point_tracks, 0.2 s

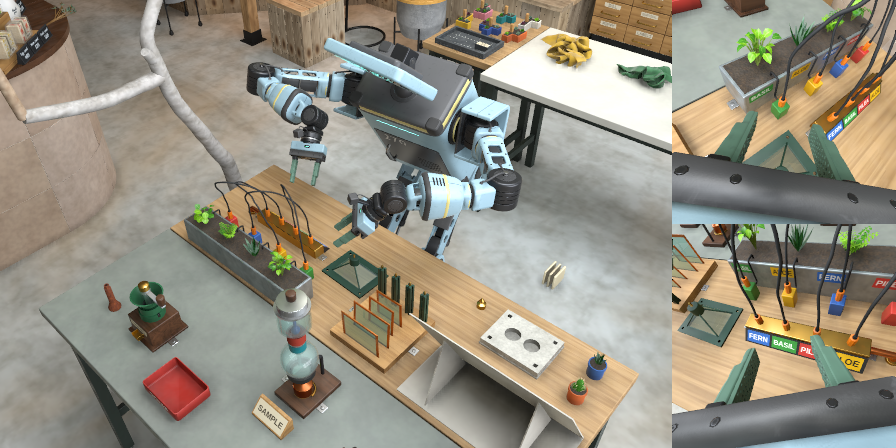R -106 -140 2095, -18 98 -10, -96 -15 23, 60. L 8 30 1875, -72 50 49, 4 -66 75, 60. Base. Camera 1445, -5 -75 -66
0: (308.8, 143.3, 2.108)
1: (313.8, 181.2, 2.086)
2: (290.1, 177.8, 2.105)
10: (368.8, 212.3, 1.817)
11: (338.4, 224.3, 1.905)
12: (337.2, 243.1, 1.845)
base: (0.000, 0.000, 0.000)

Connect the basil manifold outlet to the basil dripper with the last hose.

done
